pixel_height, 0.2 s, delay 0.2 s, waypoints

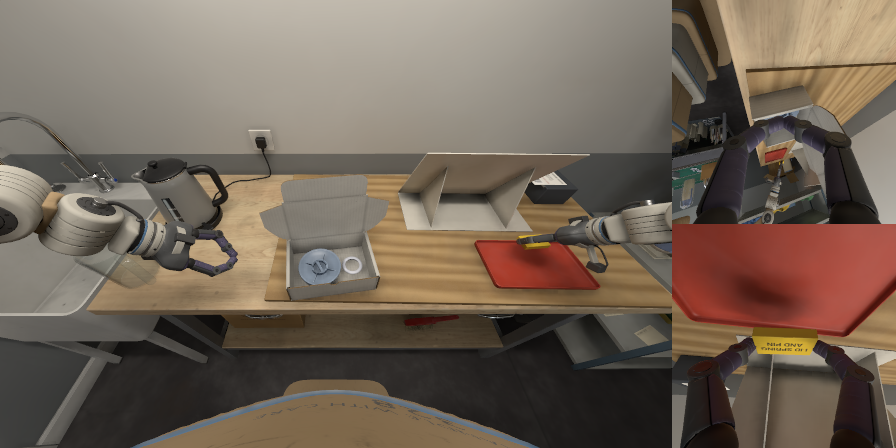R 564 503 386, -3 86 51, -100 1 -8, 65, tips 0 -40 146, 0 41 147. L -234 425 280, 51 81 30, -16 -26 95, 0, tips 0 6 143, 0 -5 144. Base. Head 0 48. Camera 594, 0 75 67, 100 0 0

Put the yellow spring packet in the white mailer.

R505243100499470501486t500507499i500489499 L231256169500500500500t500498499i500504498 B501500500 E501499
